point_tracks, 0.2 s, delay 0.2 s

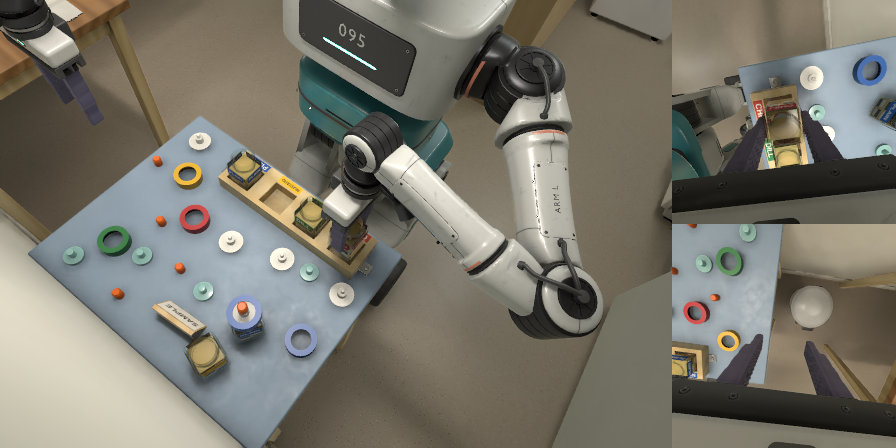R -463 -214 769, -9 46 88, -80 -56 21, 66. L 23 16 774, -9 47 88, -62 66 -42, 54. Base. Camera 800, 9 -46 -88
0: (45.5, 50.4, 0.663)
1: (95.6, 116.8, 0.760)
2: (63.9, 93.1, 0.778)
10: (356.8, 197.3, 0.669)
11: (335.2, 245.4, 0.759)
12: (359.8, 218.3, 0.790)
base: (0.000, 0.000, 0.000)

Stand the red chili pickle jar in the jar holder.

0: (45.5, 50.5, 0.663)
1: (95.5, 116.9, 0.760)
2: (63.9, 93.1, 0.778)
10: (357.2, 199.2, 0.686)
11: (338.3, 244.3, 0.778)
12: (358.5, 220.3, 0.805)
